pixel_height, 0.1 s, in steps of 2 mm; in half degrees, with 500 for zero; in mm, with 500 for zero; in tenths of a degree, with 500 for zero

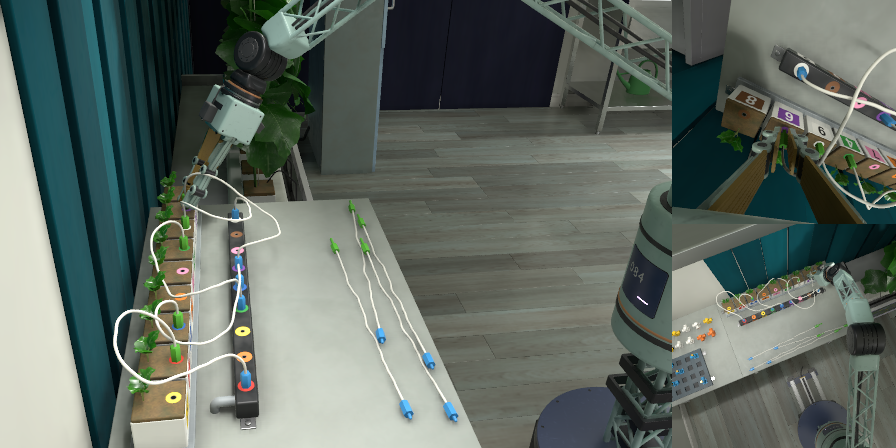R -296 654 1272, -45 86 -25, 49 0 -87, 13. Base. Camera 1583, 2 49 87, 100 -4 0

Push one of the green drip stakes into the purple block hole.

R189196463501500499515 B500500500
